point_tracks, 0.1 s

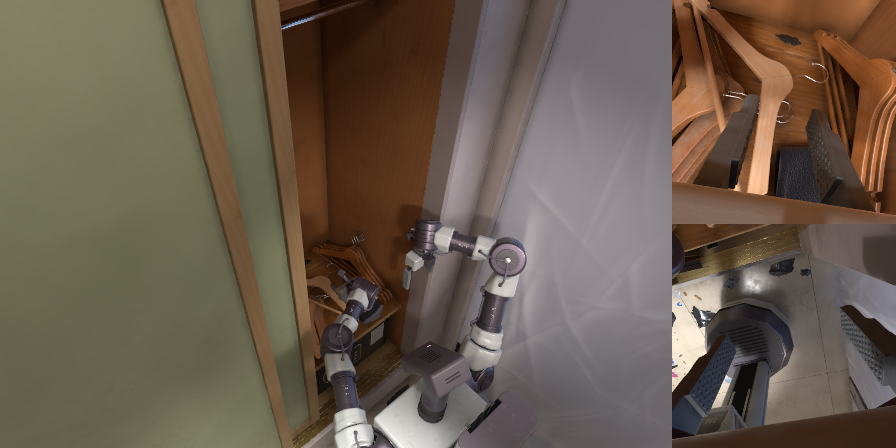R 278 178 1599, 2 70 71, 78 -46 43, 104. L 9 232 1852, -43 -6 90, 82 -43 37, 45. Camera 1657, -2 -70 -71
0: (421.1, 252.3, 1.514)
1: (404.0, 285.0, 1.573)
2: (429.6, 266.5, 1.626)
10: (351.5, 287.9, 1.744)
11: (344.0, 278.2, 1.864)
12: (330.4, 286.1, 1.840)

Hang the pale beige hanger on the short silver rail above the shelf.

0: (420.9, 252.4, 1.514)
1: (403.8, 285.1, 1.573)
2: (429.5, 266.5, 1.626)
10: (350.8, 288.1, 1.750)
11: (342.8, 279.4, 1.870)
12: (329.7, 287.9, 1.845)
